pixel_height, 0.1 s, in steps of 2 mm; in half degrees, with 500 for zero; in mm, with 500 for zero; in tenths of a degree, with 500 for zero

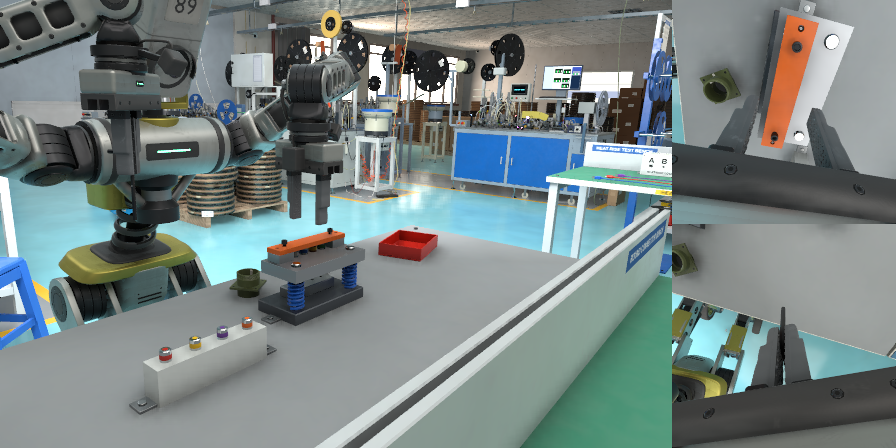R -278 92 686, 0 100 0, -17 0 -99, 5. L -43 187 830, 0 100 0, 75 0 -66, 50. Base. Camera 1143, 1 24 97, 100 -2 0

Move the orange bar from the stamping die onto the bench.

R128164526500500500495 L307215477 B500500500
